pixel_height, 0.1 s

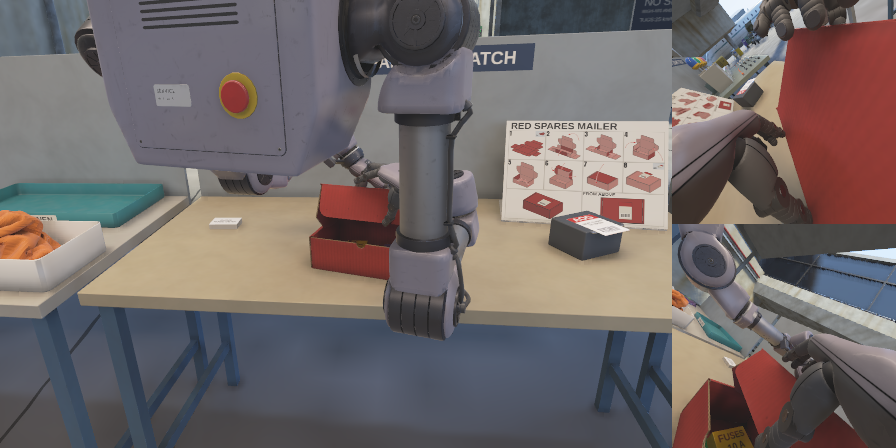R 71 344 1011, -42 71 56, -43 -70 56, 96, tips 16 -9 123, 26 105 124, 5 106 125, -16 107 121, -40 102 103. L 84 426 1153, 1 100 0, -95 1 32, 96, tips 15 7 124, 26 -106 124, 5 -104 126, -16 -104 122, -39 -100 104. Base. Camera 520, -1 37 93, 100 4 0

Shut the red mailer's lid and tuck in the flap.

R373199177498500498500t498501500i500500500m500500500r500499500l500499500 L374214090499500499500t502499500i500496498m500500500r500500500l500500500 B500500500
